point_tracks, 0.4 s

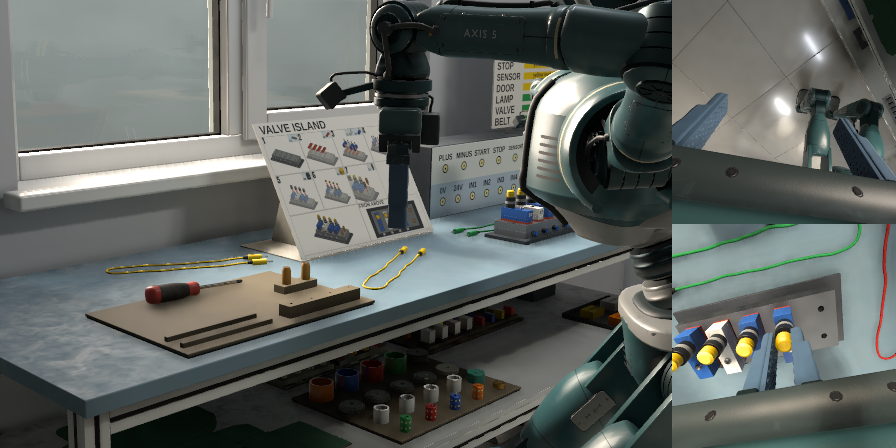R 478 -99 2251, -1 98 21, 69 -15 71, 16. L 74 -19 1147, -1 98 21, 8 -20 98, 110. Base. Camera 475, 1 -98 -21
0: (543.4, 129.2, 2.225)
1: (536.2, 181.5, 2.238)
2: (544.6, 179.7, 2.264)
10: (400.2, 105.1, 1.122)
11: (398.3, 196.9, 1.210)
12: (396.2, 217.5, 1.083)
base: (0.000, 0.000, 0.000)

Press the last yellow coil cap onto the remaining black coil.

0: (543.1, 133.0, 2.227)
1: (537.7, 184.9, 2.246)
2: (542.4, 183.8, 2.260)
10: (400.3, 105.4, 1.122)
11: (398.4, 197.2, 1.210)
12: (396.2, 217.8, 1.083)
